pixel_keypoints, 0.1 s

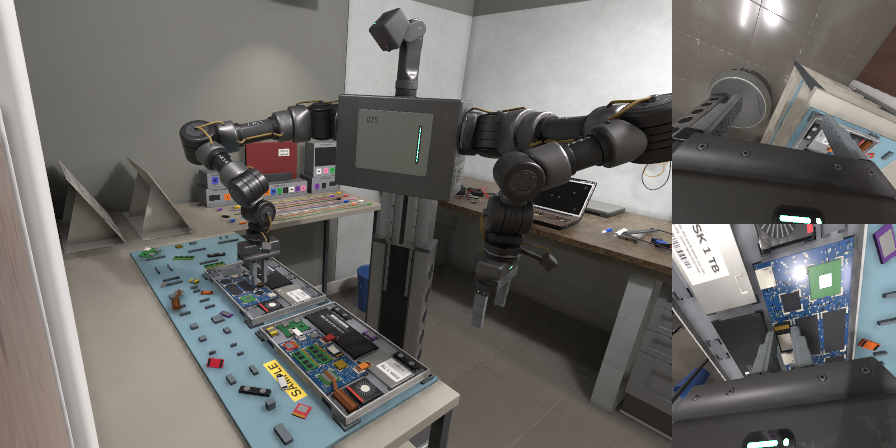R -225 162 1130, -5 95 32, -79 15 -59, 21. L 320 180 806, -5 95 32, -67 20 -71, 110. Base. Camera 570, 5 -95 -32

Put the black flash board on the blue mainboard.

R422524501427579498417583504 L662548500 B500500500
